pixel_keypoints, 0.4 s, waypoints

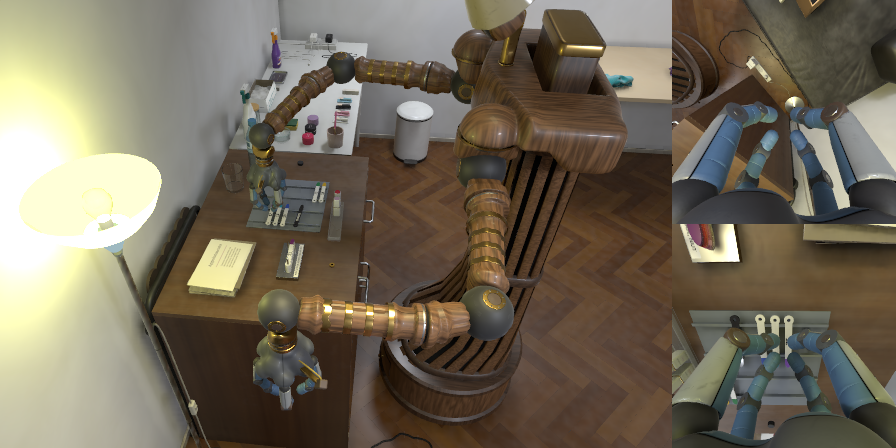R -234 -69 1778, 1 75 66, -63 -51 58, 23, tips 0 -22 178, 20 0 178, 0 21 178, -20 0 178. L -107 376 1145, 1 74 67, 3 67 -74, 33, tips 0 26 179, 26 0 179, 0 -26 178, -27 0 179. Base. Camera 2062, 0 -74 -67

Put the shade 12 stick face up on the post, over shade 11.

R429432517437477515428466518t500499501i503500501m500502501r497500501 L449699500452757502453730498t500499499i500499500m500500500r500500500 B500500500
